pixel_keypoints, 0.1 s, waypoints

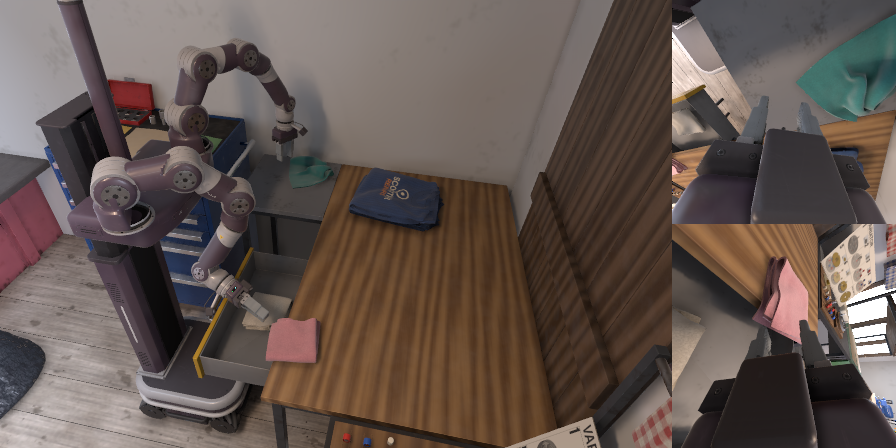R -217 271 1269, 80 60 -9, 16 -36 -92, 43. L -208 -278 1734, -7 80 60, 66 -42 63, 43. Base. Camera 1865, 3 -77 -64

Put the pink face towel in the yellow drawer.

R390609495423645500424636497 L448356500454393500443400500 B500499500
